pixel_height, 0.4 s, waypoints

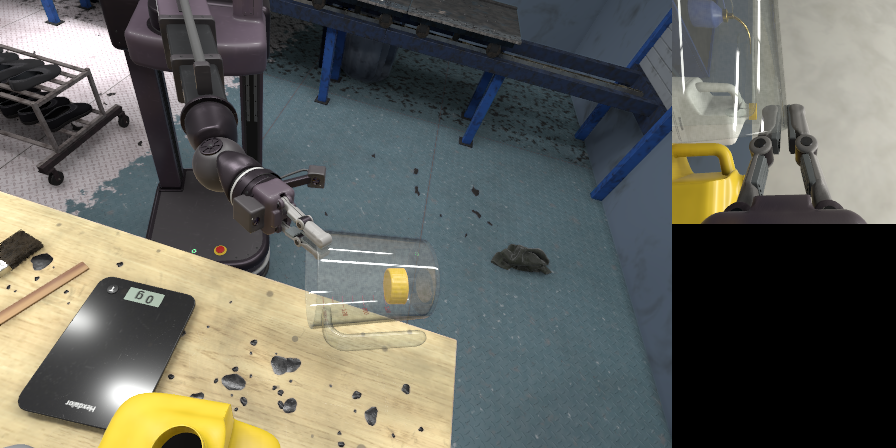R 33 337 259, 70 -12 -71, 1 -98 19, 4. Camera 629, 12 75 65, 99 -15 0

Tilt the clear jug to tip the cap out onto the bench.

R312275226500500499496
